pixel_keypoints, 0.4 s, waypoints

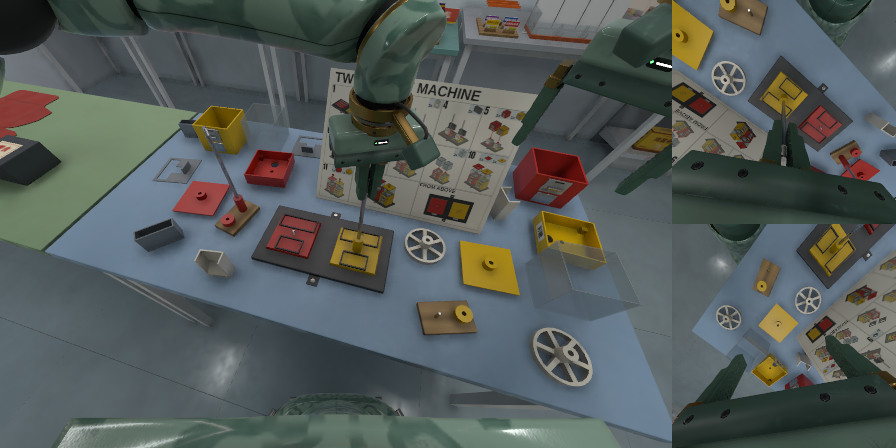R 289 -83 299, -1 59 80, -67 -60 44, 110. L 49 -54 391, -1 58 81, -98 15 -11, 8. Base. Head 0 54. Camera 496, 0 -59 -81

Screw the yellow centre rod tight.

R844223508797439505681363505 L543343506525443515536450494 B500500500
